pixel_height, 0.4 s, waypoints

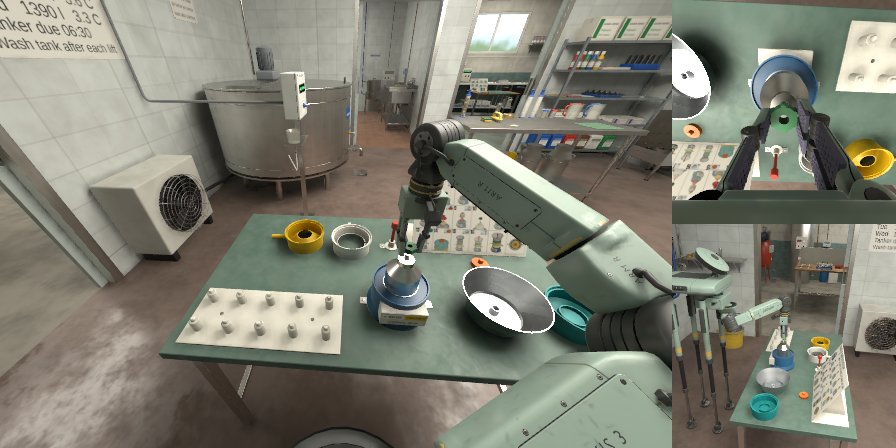R 181 359 414, 0 100 0, -100 0 3, 33. Base. Camera 588, 0 58 81, 100 0 0

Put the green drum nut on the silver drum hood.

R409246222500500500491 B500500500
